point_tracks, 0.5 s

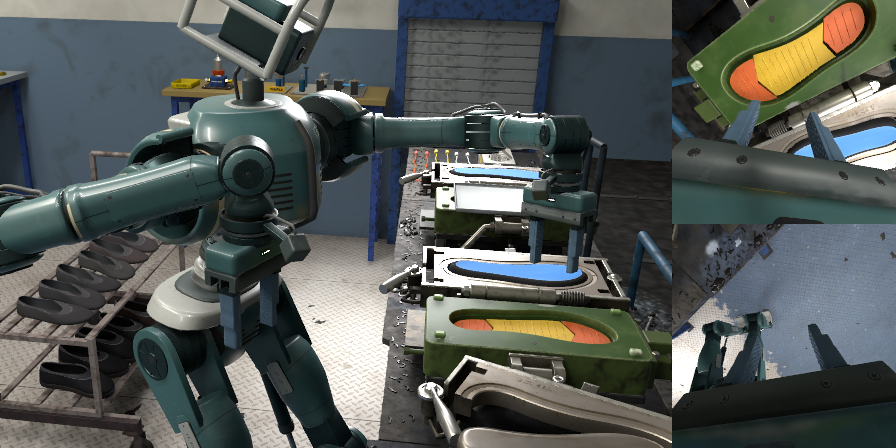R -106 128 888, -2 94 35, -53 29 -80, 60. L 362 61 1179, -1 97 24, -64 -19 75, 60. Base. Camera 743, 2 -93 -36
0: (248.2, 236.2, 0.846)
1: (269.5, 312.9, 0.920)
2: (229.4, 338.5, 0.856)
10: (558.8, 188.6, 1.151)
11: (532.5, 254.1, 1.209)
12: (574.0, 265.0, 1.150)
base: (0.000, 0.000, 0.000)

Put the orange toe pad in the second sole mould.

0: (247.8, 237.0, 0.846)
1: (269.2, 313.5, 0.920)
2: (229.0, 339.2, 0.856)
10: (512.6, 160.0, 1.236)
11: (489.2, 218.7, 1.306)
12: (521.9, 231.5, 1.244)
